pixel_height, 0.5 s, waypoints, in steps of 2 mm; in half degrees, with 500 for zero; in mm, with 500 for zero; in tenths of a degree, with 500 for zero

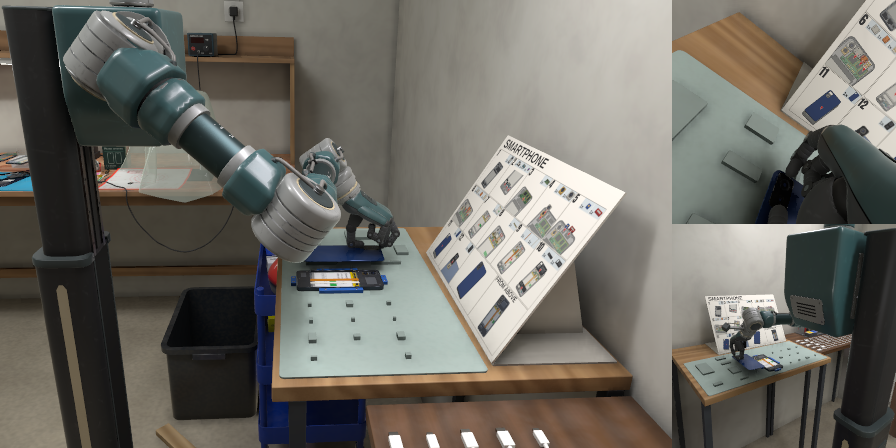R 85 431 1055, 0 100 3, 100 0 5, 18, tips 17 24 107, 17 69 108, 6 45 63, -10 43 56, -22 42 51. Base. Camera 1306, 1 33 94, 100 -2 0

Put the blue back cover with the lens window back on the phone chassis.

R369269434497499501485t500508497i501492497m500500500r500500500l501499501 B500500500
